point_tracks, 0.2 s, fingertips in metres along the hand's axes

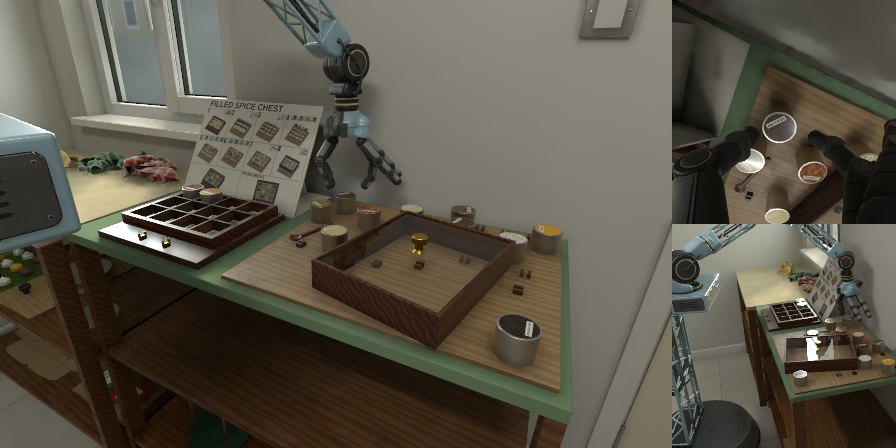R 30 -111 980, 3 92 38, 99 3 -14, 65, tips 0 -45 176, 30 125 157, 0 43 178, -30 124 158. Base. Camera 381, 0 -92 -40
0: (346.1, 132.2, 0.934)
1: (330.5, 179.6, 0.986)
2: (363.5, 180.0, 0.974)
3 thumb: (0.000, -0.045, 0.176)
4 index: (0.030, 0.125, 0.157)
5 middle: (0.000, 0.043, 0.178)
6 ring: (-0.030, 0.124, 0.158)
base: (0.000, 0.000, 0.000)

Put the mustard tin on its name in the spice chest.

0: (345.5, 132.9, 0.935)
1: (329.9, 180.2, 0.987)
2: (363.1, 180.5, 0.975)
3 thumb: (0.000, -0.046, 0.176)
5 middle: (0.000, 0.043, 0.177)
6 ring: (-0.030, 0.124, 0.157)
